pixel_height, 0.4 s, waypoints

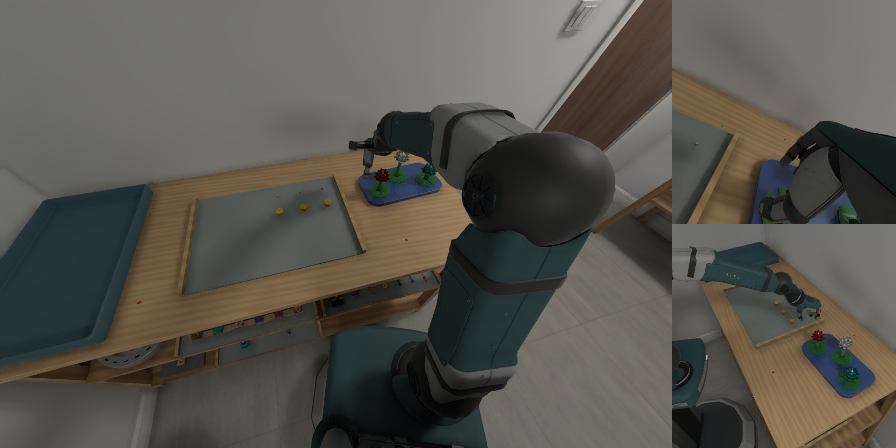R 96 475 590, -13 99 1, 6 0 100, 30, tips 15 16 124, 15 78 125, 6 43 74. Camera 615, 0 80 61, 100 0 0

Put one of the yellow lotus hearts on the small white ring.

R326194059502452485501t500500500i500500500m500500500
